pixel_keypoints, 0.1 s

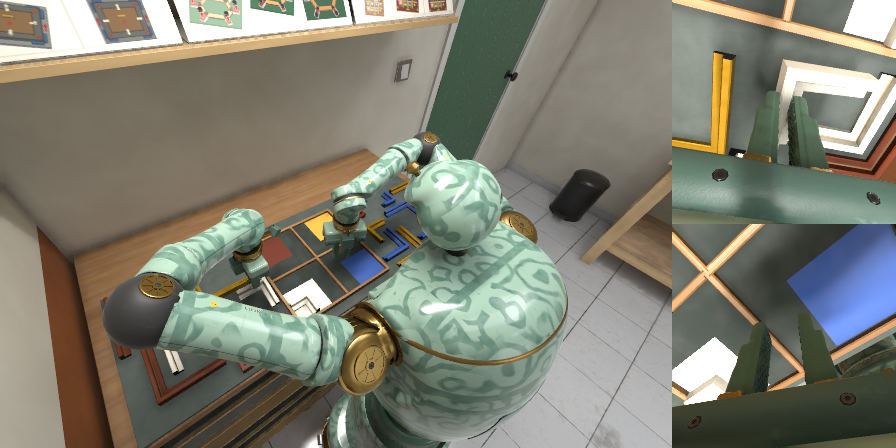R 16 89 880, -7 70 71, 97 -10 20, 24. L -217 152 797, -8 70 71, 60 60 -53, 9. Base. Camera 773, 7 -70 -71

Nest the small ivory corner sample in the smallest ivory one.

R519482550507524549522524542 L420539500427586503423578497 B500500500
